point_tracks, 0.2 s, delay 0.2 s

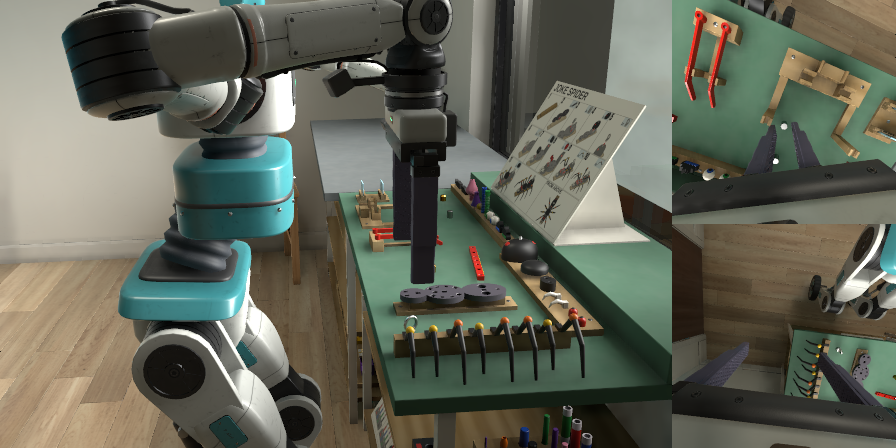R 88 29 776, 2 95 31, -5 -31 95, 128. L 195 -53 1589, 2 95 31, -56 -25 79, 28. Base. Camera 497, -2 -95 -31
0: (412.4, 146.5, 0.738)
1: (422.2, 272.6, 0.706)
2: (401.7, 228.1, 0.846)
10: (417.7, 151.3, 1.551)
11: (410.4, 198.7, 1.608)
12: (423.8, 203.2, 1.570)
base: (0.000, 0.000, 0.000)

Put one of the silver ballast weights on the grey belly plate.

10: (417.6, 159.1, 1.557)
11: (410.3, 206.1, 1.614)
12: (423.7, 210.7, 1.575)
base: (0.000, 0.000, 0.001)
